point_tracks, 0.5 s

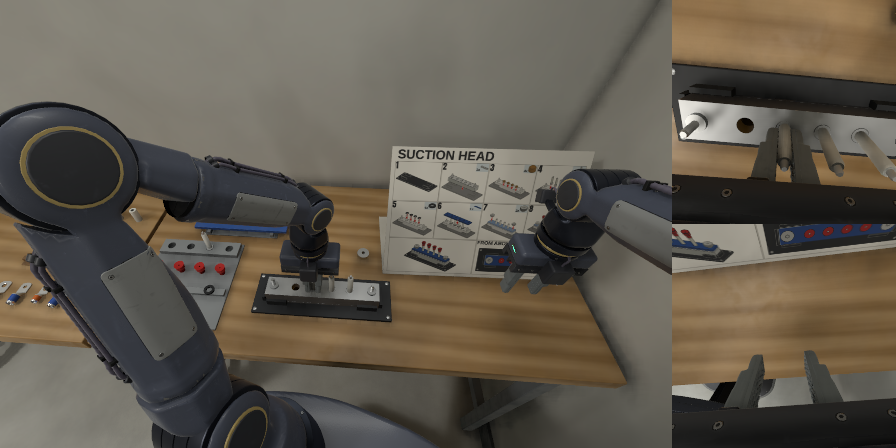R 337 113 560, 0 67 75, 100 5 -4, 40. L -49 134 661, -1 71 70, 100 5 -4, 11. Base. Camera 632, 0 -67 -74
0: (554.4, 244.2, 0.471)
1: (502.7, 283.7, 0.561)
2: (536.2, 285.5, 0.559)
10: (309.3, 248.4, 0.577)
11: (319.3, 285.3, 0.660)
12: (305.0, 284.5, 0.661)
base: (0.000, 0.000, 0.000)

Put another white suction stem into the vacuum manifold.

0: (554.4, 244.3, 0.470)
1: (502.7, 283.7, 0.561)
2: (536.2, 285.6, 0.559)
10: (308.9, 248.0, 0.576)
11: (321.5, 285.2, 0.659)
12: (302.1, 284.0, 0.660)
